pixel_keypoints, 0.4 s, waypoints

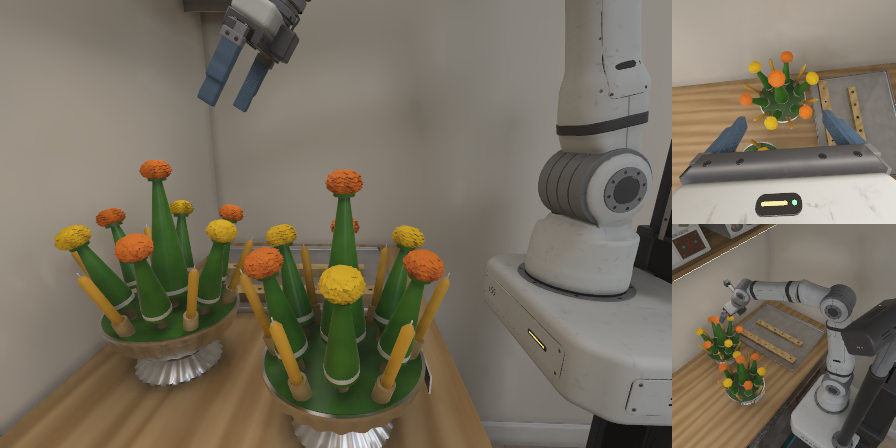R -144 -169 457, -52 82 25, 6 -26 96, 110. Base. Camera 1156, 0 -96 -26

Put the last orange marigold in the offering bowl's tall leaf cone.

done
